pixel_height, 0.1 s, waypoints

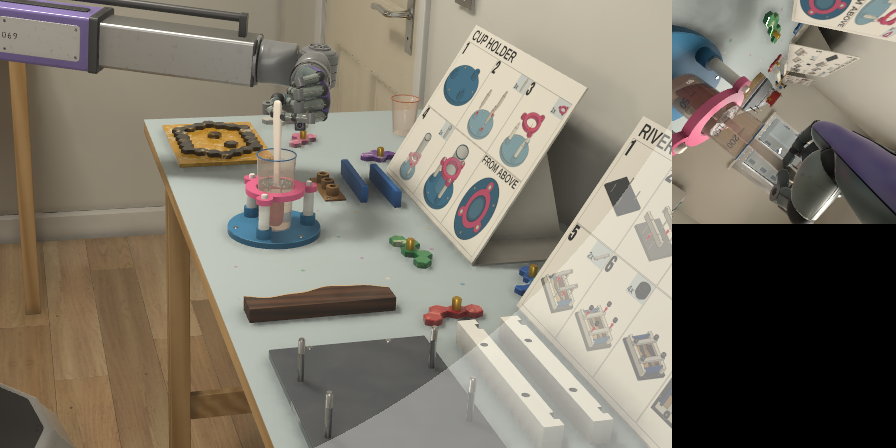R -72 474 1613, -70 2 -71, 71 0 -70, 0, tips 18 37 104, 19 58 104, 7 33 70, -8 29 64, -17 31 56. Base. Camera 659, 2 37 93, 100 -4 0

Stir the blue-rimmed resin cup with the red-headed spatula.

R264116184500500500501t500503497i501494496m500500500r500500499l501500501 B500501500
